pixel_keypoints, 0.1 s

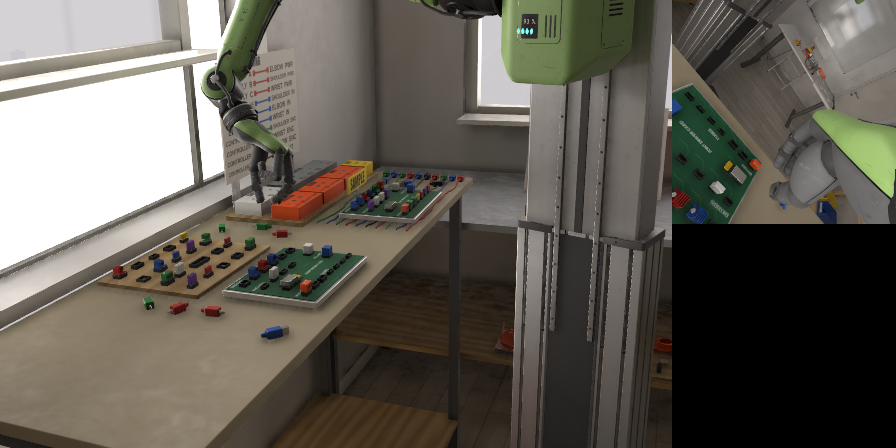R -122 -51 1391, -8 100 -4, 94 6 -33, 16, tips 15 31 125, 24 62 125, 7 63 125, -10 41 65. Base. Camera 545, -4 -95 -30

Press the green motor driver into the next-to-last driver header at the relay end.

R438359501421455503442458501t500496500i500504501m500504500r500500500
